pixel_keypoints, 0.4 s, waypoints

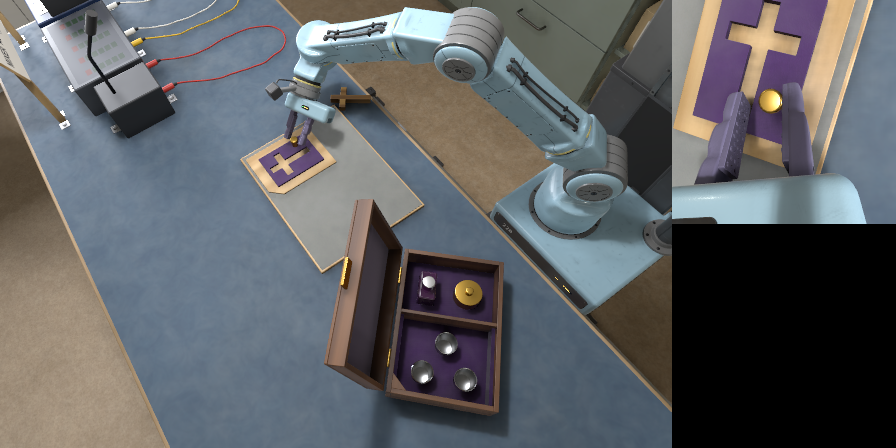R -100 -199 1054, -33 88 33, -85 -43 29, 27. Camera 890, -7 -45 -89

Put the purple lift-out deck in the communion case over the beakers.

R471287501458369505451363497
